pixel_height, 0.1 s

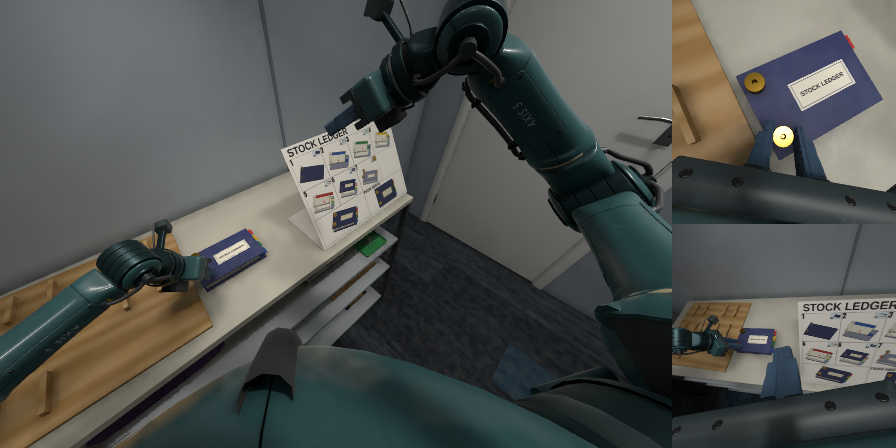R -3 149 386, -66 62 42, 53 -1 85, 0. L -329 475 311, -2 87 50, 100 0 4, 24. Base. Camera 521, 0 70 71, 100 0 0

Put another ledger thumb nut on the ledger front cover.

R333126372 L203271046500500500520 B500500500
